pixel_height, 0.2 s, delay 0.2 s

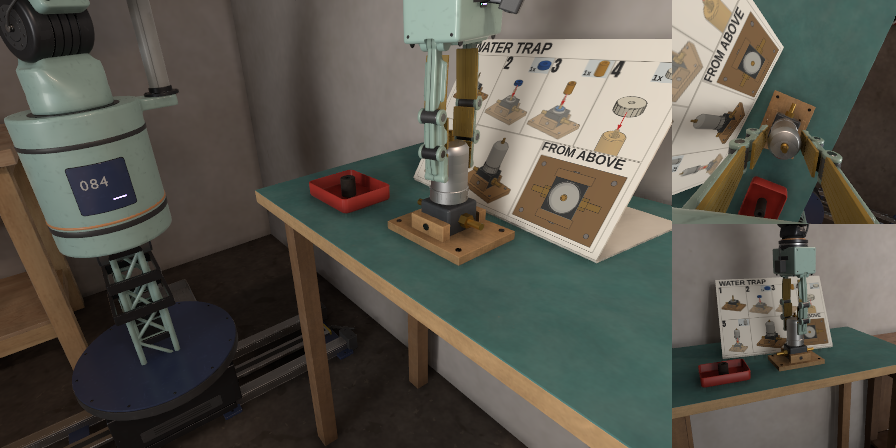R 152 203 620, 0 100 0, -69 0 -73, 62. Camera 330, -4 43 90, 100 9 0

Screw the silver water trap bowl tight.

R449157127500508500460
